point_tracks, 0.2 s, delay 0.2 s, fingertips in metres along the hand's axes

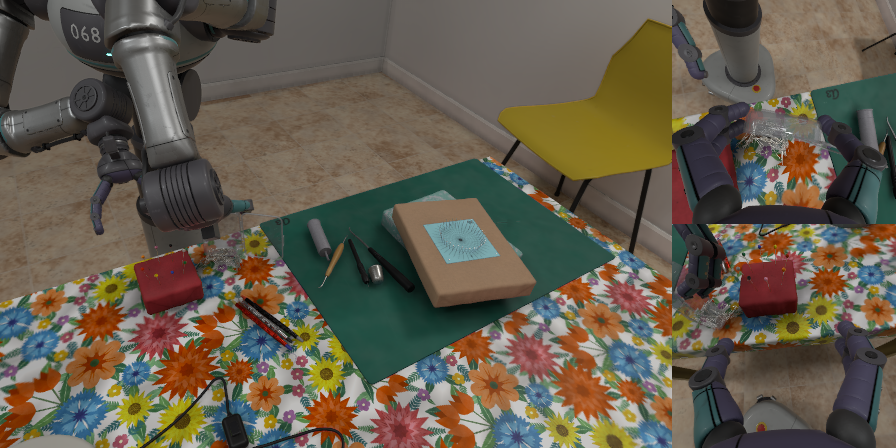R -273 -8 630, 34 92 -17, -88 25 -40, 79, tips 0 -46 96, 8 45 97, -8 45 97. L -155 -12 623, -5 9 99, 98 -21 7, 50, tips 0 31 93, 8 -29 91, -8 -32 91. Camera 471, 7 -76 -64
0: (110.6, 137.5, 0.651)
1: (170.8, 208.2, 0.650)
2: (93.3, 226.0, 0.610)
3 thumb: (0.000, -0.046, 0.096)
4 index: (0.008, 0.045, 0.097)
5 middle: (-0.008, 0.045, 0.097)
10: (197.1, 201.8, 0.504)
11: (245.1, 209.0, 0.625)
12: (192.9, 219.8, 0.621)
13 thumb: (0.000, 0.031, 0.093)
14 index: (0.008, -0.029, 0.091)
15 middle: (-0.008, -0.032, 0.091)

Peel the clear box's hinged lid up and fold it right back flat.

0: (110.6, 137.5, 0.651)
1: (170.7, 208.2, 0.650)
2: (93.5, 226.0, 0.610)
3 thumb: (0.000, -0.045, 0.096)
4 index: (0.008, 0.044, 0.097)
5 middle: (-0.008, 0.044, 0.097)
10: (197.8, 191.0, 0.510)
11: (240.2, 208.0, 0.630)
12: (199.0, 216.2, 0.626)
13 thumb: (0.000, 0.018, 0.090)
14 index: (0.008, -0.021, 0.090)
15 middle: (-0.008, -0.020, 0.090)
